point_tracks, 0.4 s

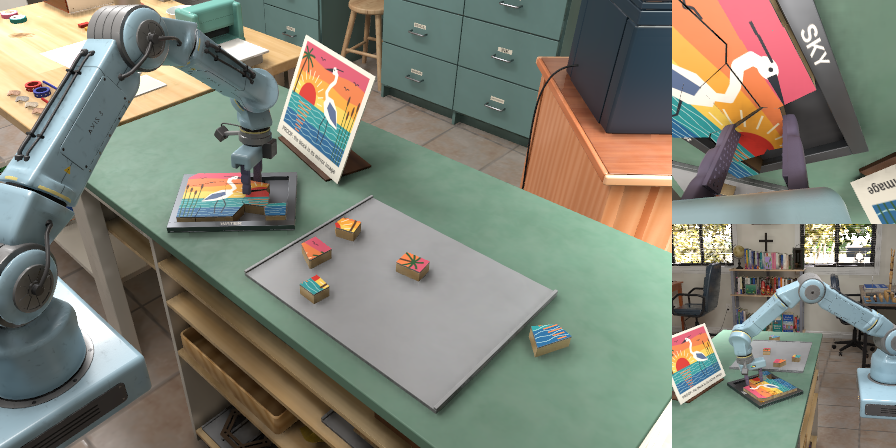R -173 -99 1357, -3 87 50, 31 -46 83, 45. Base. Camera 754, -1 -81 -59
0: (254.0, 125.7, 1.298)
1: (249.3, 183.9, 1.330)
2: (261.7, 171.8, 1.385)
base: (0.000, 0.000, 0.000)

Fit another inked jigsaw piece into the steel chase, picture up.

0: (253.9, 125.6, 1.298)
1: (247.8, 185.3, 1.324)
2: (263.0, 170.4, 1.391)
